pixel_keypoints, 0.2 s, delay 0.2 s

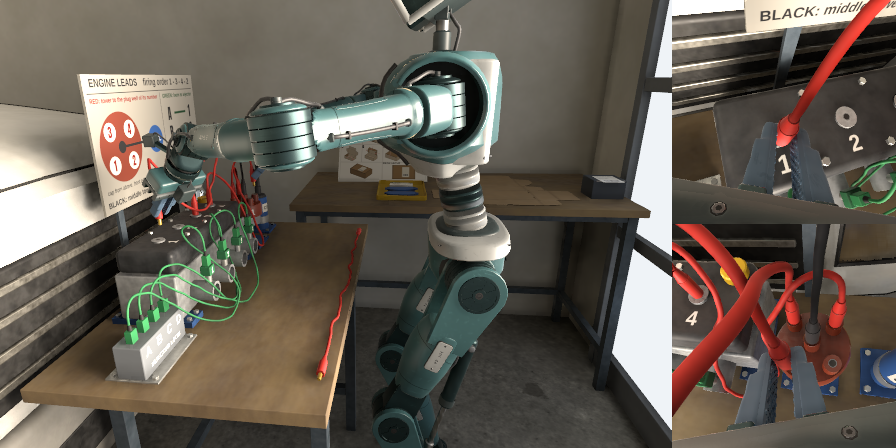R -248 -153 1368, -65 75 13, -18 -32 93, 14. L -380 -32 958, -55 59 59, 56 -26 78, 14. Base. Camera 512, -2 -95 -31

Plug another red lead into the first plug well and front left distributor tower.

R441395506415439509415437500 L342443518327492512318495523
